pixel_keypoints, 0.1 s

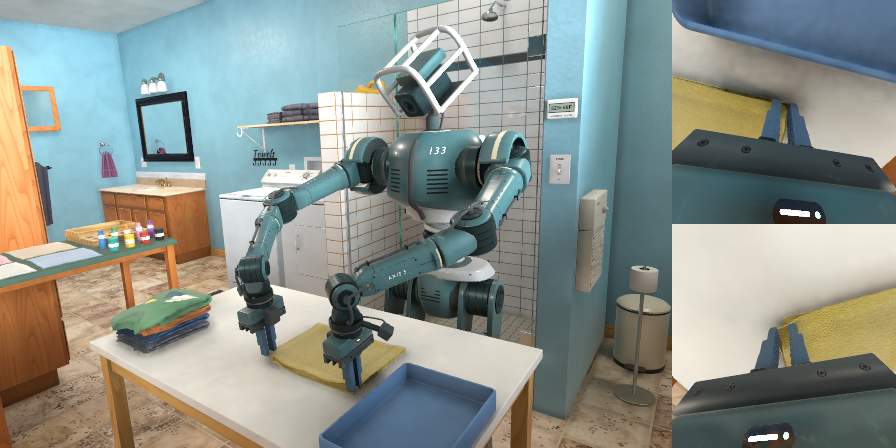R -165 303 1114, 12 95 28, 61 -29 74, 15. L 37 332 952, 12 95 28, -62 29 -73, 11. Base. Camera 1382, -5 -98 -20

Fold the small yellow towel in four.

R423616498425689494437677499 L509659499509743493521727502 B500500500
